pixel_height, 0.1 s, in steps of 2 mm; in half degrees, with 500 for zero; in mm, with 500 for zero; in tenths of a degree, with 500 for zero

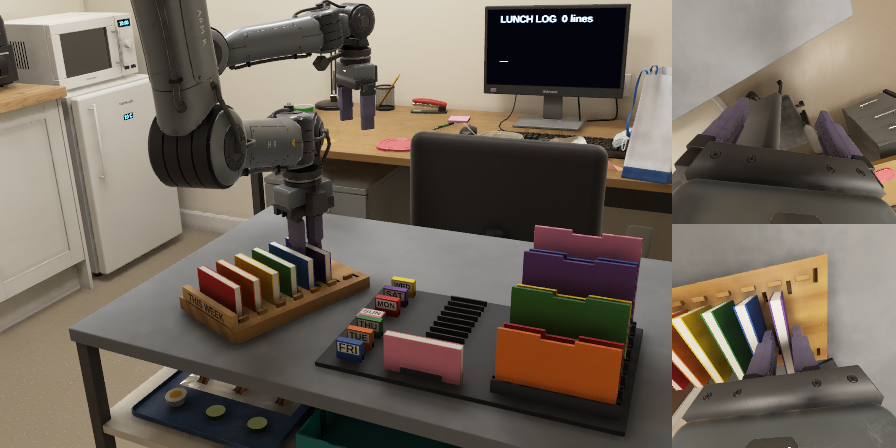R -70 500 1171, 0 100 0, 76 0 65, 25. L 31 362 1563, 0 100 0, -42 0 91, 94. Base. Camera 1410, -1 36 93, 100 4 0

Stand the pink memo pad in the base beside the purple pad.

R306247457
